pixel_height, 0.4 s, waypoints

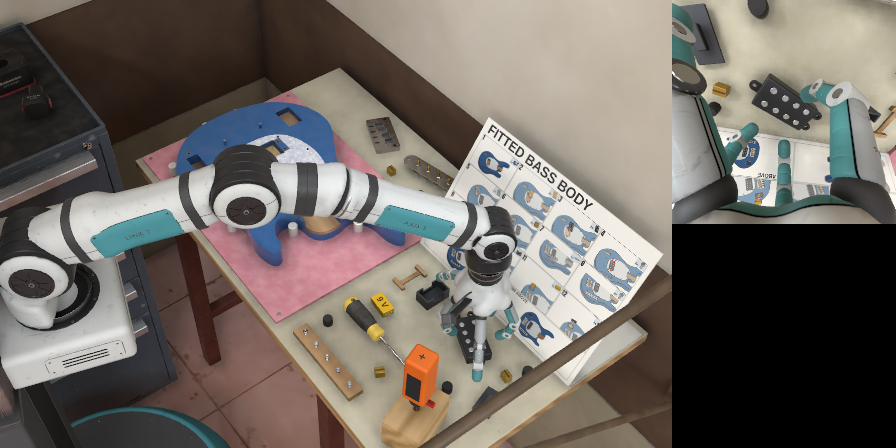R 229 1306 930, 0 100 0, 11 0 99, 158, tips 0 -118 129, 41 -13 147, 69 95 130, -25 35 146, -41 -13 147. Base. Camera 1354, -1 74 67, 100 2 0

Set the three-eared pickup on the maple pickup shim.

R474333018500500500500t500503502i500500500m500500500r500500500l500500500
